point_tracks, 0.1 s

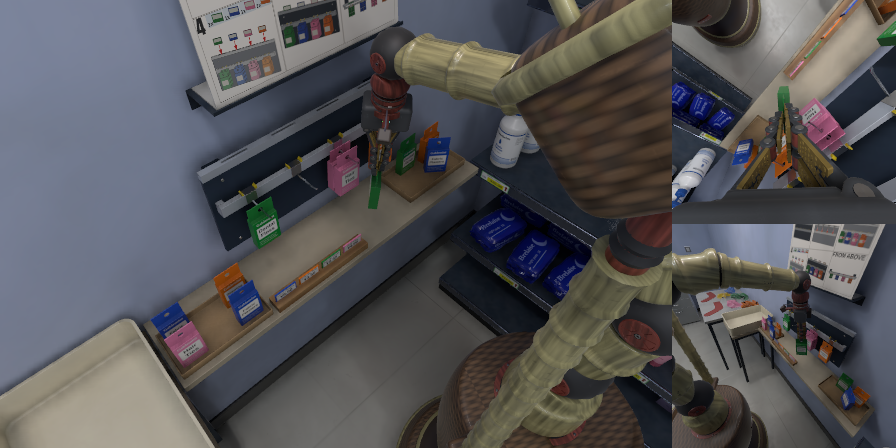R 93 -133 973, -2 53 85, -100 -8 3, 2. Base. Camera 935, -3 -64 -77
0: (383.6, 121.9, 0.871)
1: (382.6, 162.3, 0.973)
2: (372.7, 161.5, 0.973)
base: (0.000, 0.000, 0.000)

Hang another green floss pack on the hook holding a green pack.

0: (361.5, 131.4, 0.852)
1: (363.6, 173.3, 0.951)
2: (354.3, 171.6, 0.953)
